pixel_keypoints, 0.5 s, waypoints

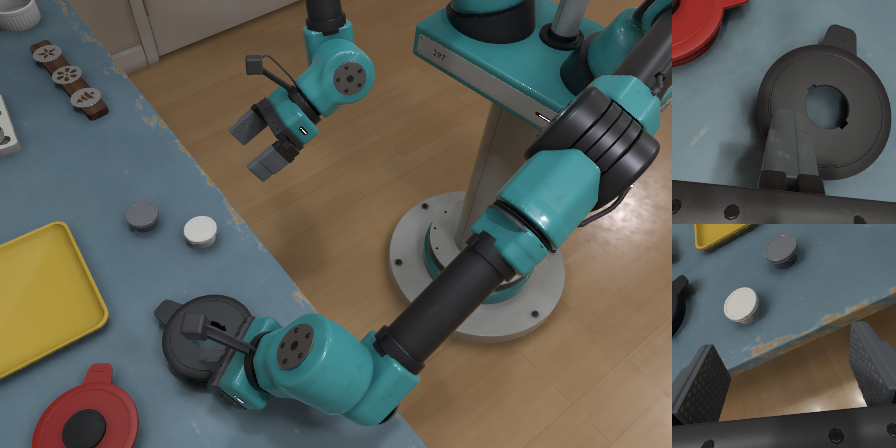R -134 -115 902, -77 62 14, -38 -63 68, 94. L -151 174 726, -71 16 68, 38 -73 57, 0. Camera 733, 1 -60 -80

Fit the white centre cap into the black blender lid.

R429308459424442500375388466 L441706505385692506377718502
